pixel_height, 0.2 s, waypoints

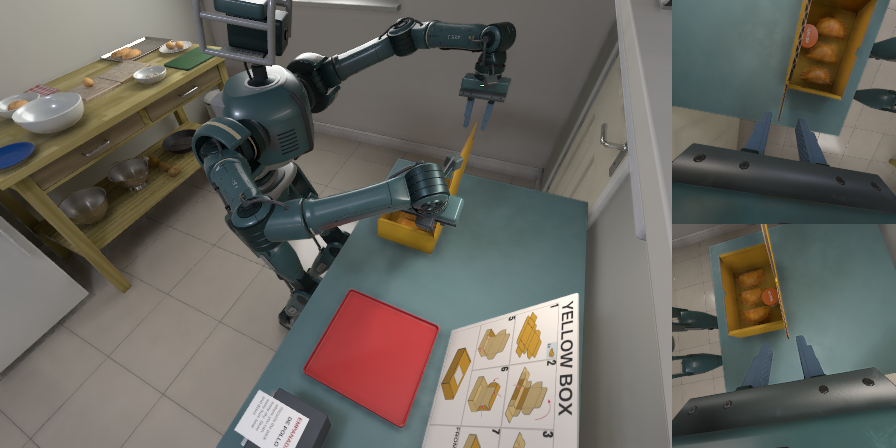R 174 538 510, 26 85 47, 88 -1 -47, 34. L 344 506 826, -6 99 -14, -88 1 48, 34. Base. Camera 755, -5 73 68, 100 7 0

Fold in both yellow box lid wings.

R433220195500501499500 L473127235 B500500500
